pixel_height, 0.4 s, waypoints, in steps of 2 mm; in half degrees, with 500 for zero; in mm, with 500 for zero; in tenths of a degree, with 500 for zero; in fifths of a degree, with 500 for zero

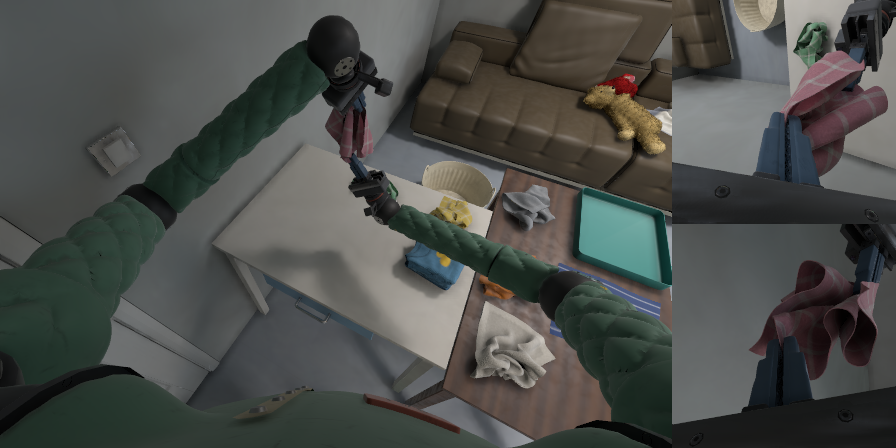R 44 562 637, -55 -79 27, 71 -61 -35, 2. L 54 389 628, 28 81 52, -64 56 -53, 2. Base. Head 6 53. Camera 1689, 0 81 59, 100 0 0

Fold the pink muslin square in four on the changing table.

R352158565497499497503 L358104650500500500498 B500500500
